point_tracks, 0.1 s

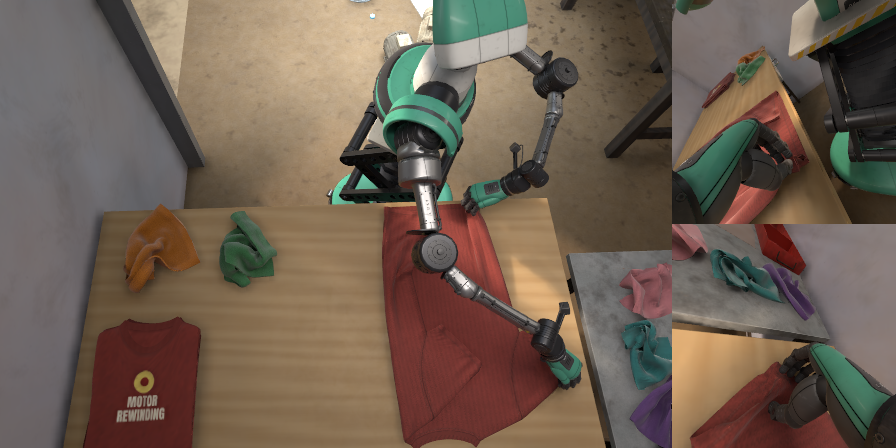R 599 387 1316, 1 40 92, 83 51 -23, 45, tips 15 17 124, 21 76 125, 4 79 125, -13 77 122, -27 78 109. L 419 -65 1473, -6 40 91, 99 -5 9, 0, tips 16 -44 122, 21 -58 125, 4 -56 125, -12 -52 122, -27 -54 109. Base. Camera 2176, 0 -40 -92
0: (573.5, 358.5, 1.206)
1: (542.9, 357.6, 1.323)
2: (565.2, 371.5, 1.308)
3: (0.015, 0.017, 0.124)
4: (0.021, 0.076, 0.125)
5: (0.004, 0.079, 0.125)
6: (-0.013, 0.077, 0.122)
7: (-0.027, 0.078, 0.109)
10: (485.2, 183.1, 1.364)
11: (474.8, 201.7, 1.474)
12: (468.5, 202.0, 1.473)
13: (0.016, -0.044, 0.122)
14: (0.021, -0.058, 0.125)
15: (0.004, -0.056, 0.125)
16: (-0.012, -0.052, 0.122)
17: (-0.027, -0.054, 0.109)
base: (0.000, 0.000, 0.000)

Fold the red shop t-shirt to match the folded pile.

0: (571.8, 358.5, 1.209)
1: (548.6, 362.1, 1.322)
2: (556.1, 366.8, 1.317)
3: (0.018, 0.049, 0.115)
4: (0.021, 0.060, 0.122)
5: (0.004, 0.068, 0.123)
6: (-0.013, 0.072, 0.122)
7: (-0.027, 0.074, 0.109)
10: (485.3, 183.3, 1.364)
11: (474.9, 201.9, 1.474)
12: (468.6, 202.2, 1.472)
13: (0.017, -0.057, 0.115)
14: (0.020, -0.045, 0.120)
15: (0.004, -0.052, 0.122)
